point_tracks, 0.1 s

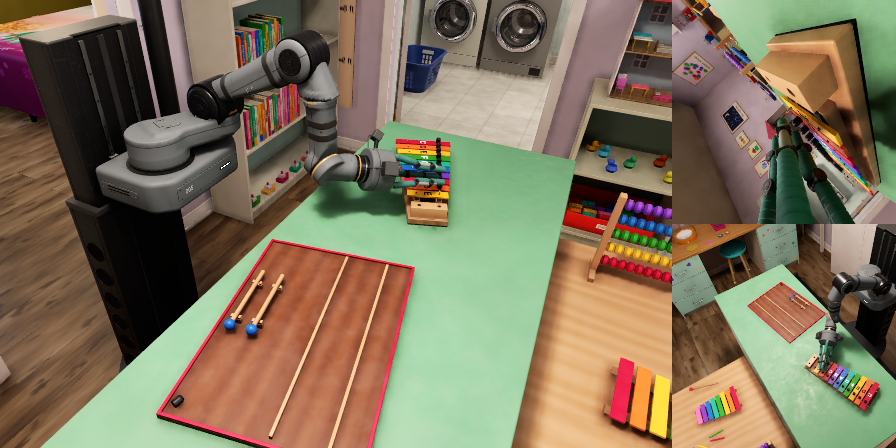R 250 -118 1183, 93 4 36, -23 84 50, 20. Base. Camera 665, 2 -81 -58
0: (393.3, 170.9, 1.140)
1: (439.3, 167.6, 1.173)
2: (433.8, 182.1, 1.193)
base: (0.000, 0.000, 0.000)

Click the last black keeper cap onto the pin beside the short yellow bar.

0: (384.2, 171.0, 1.101)
1: (431.1, 170.8, 1.140)
2: (424.8, 185.8, 1.158)
